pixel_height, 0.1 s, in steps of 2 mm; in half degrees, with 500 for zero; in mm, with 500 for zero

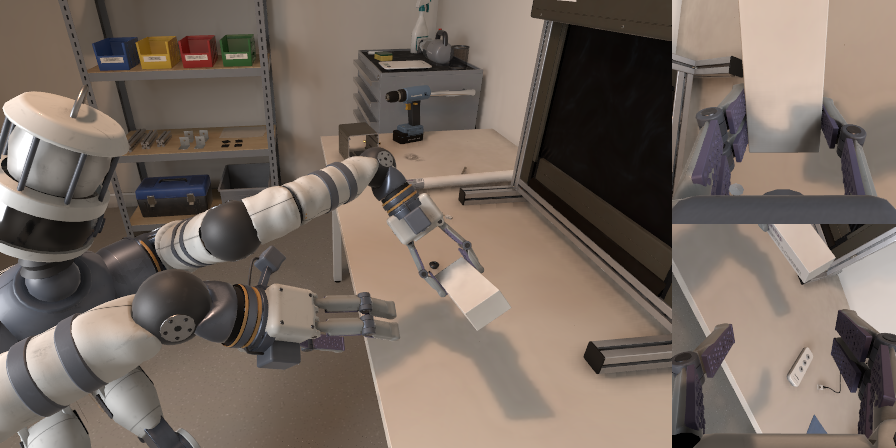R 25 382 398, 78 51 37, 62 -71 -34, 88. L 200 449 603, 58 70 -42, -81 55 -21, 59. Camera 1339, -1 50 87, 100 1 0

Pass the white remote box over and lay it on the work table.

R362333477502502499500 L458278448504517494498
